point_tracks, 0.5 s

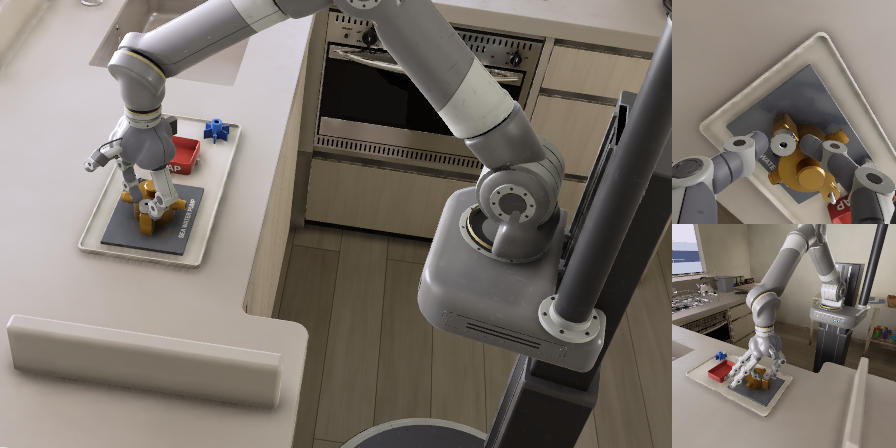R -336 -43 1605, -11 75 66, -70 -53 48, 32, tips 0 -28 176, 30 124 157, 0 27 178, -30 124 157. Camera 1150, 11 -74 -66
0: (143.3, 144.3, 1.526)
1: (153.8, 206.3, 1.593)
2: (136.1, 191.2, 1.617)
3: (0.000, -0.028, 0.176)
4: (0.030, 0.124, 0.157)
5: (0.000, 0.027, 0.178)
6: (-0.030, 0.124, 0.157)

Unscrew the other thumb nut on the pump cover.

0: (143.6, 144.0, 1.526)
1: (147.8, 203.2, 1.596)
2: (142.7, 193.8, 1.613)
3: (0.000, -0.018, 0.173)
4: (0.030, 0.123, 0.158)
5: (0.000, 0.011, 0.174)
6: (-0.030, 0.122, 0.159)
